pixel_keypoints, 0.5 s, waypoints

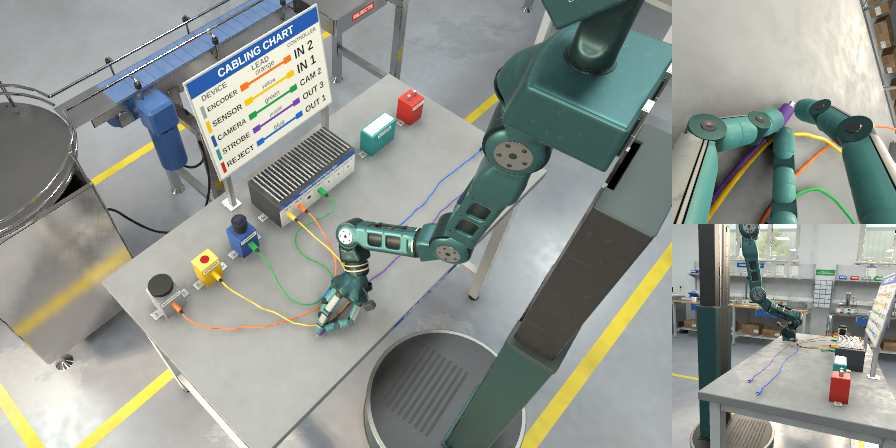R -26 251 1404, -55 83 14, -84 -53 -12, 10, tips 0 -10 149, 17 10 157, -10 6 151. Base. Camera 1311, 0 -58 -82

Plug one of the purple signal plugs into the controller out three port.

R515592502496657503483645503t500523484i493496497m533481472 B500500500
